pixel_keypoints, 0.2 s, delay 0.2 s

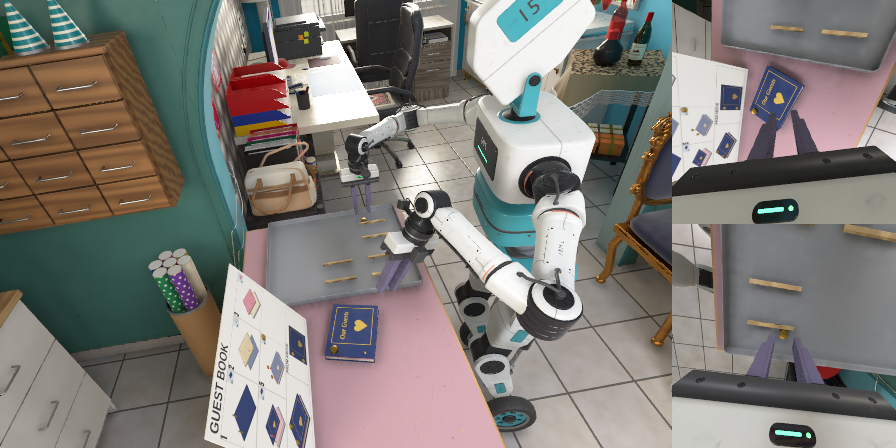R 95 -55 1438, 11 78 61, -99 16 -2, 33. L 129 156 1000, -30 77 56, 84 -6 54, 27. Base. Camera 917, -11 -78 -62

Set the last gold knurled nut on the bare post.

R524448518533486517519490517 L569539500 B500500500
